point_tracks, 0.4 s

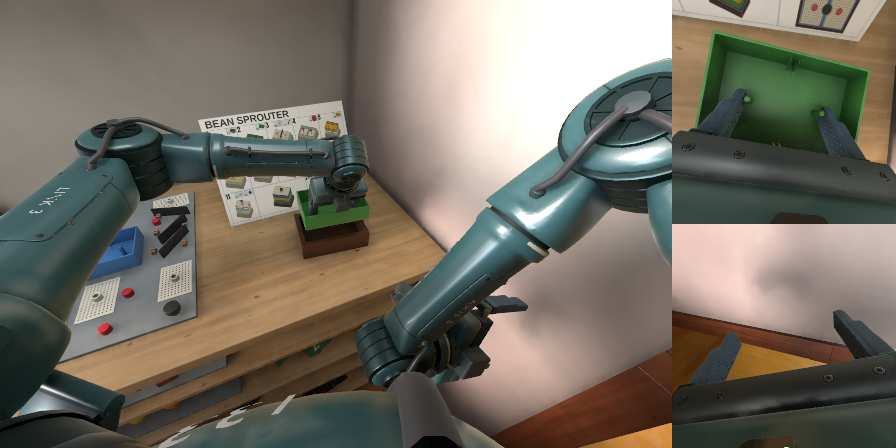R 249 172 401, 91 8 40, 24 -90 -37, 110. L -9 -43 622, -14 30 94, 96 -19 20, 85. Base. Camera 489, 0 -74 -67
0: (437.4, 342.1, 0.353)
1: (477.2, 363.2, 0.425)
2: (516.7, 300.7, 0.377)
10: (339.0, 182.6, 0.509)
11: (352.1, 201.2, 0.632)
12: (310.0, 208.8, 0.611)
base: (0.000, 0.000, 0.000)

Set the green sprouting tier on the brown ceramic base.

0: (437.3, 342.1, 0.353)
1: (477.2, 363.2, 0.425)
2: (516.7, 300.7, 0.377)
10: (338.3, 189.6, 0.518)
11: (349.9, 206.5, 0.641)
12: (310.6, 213.7, 0.621)
